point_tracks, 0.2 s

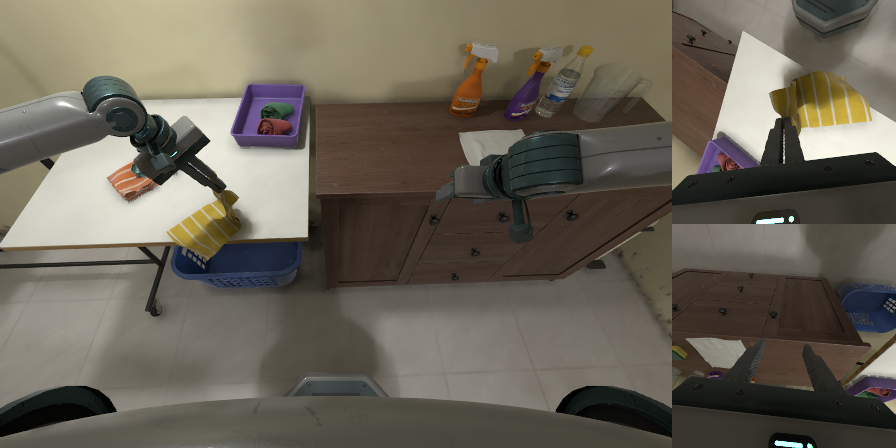R 263 -58 631, 1 6 100, -100 -4 1, 70. L -276 -90 691, 25 35 90, -72 69 -7, 4. Base. Head 0 56. Camera 1444, 0 -56 -83
0: (486.7, 185.3, 0.511)
1: (479.9, 196.8, 0.631)
2: (437.3, 195.1, 0.632)
10: (179.6, 155.7, 0.583)
11: (213.0, 187.9, 0.690)
12: (220.7, 180.9, 0.692)
base: (0.000, 0.000, 0.000)
head: (0.000, 0.977)

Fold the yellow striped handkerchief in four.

0: (486.8, 185.3, 0.511)
1: (479.9, 196.8, 0.631)
2: (437.3, 195.1, 0.632)
10: (204.9, 143.6, 0.597)
11: (225.6, 182.2, 0.700)
12: (234.3, 175.7, 0.706)
head: (0.003, 0.975)
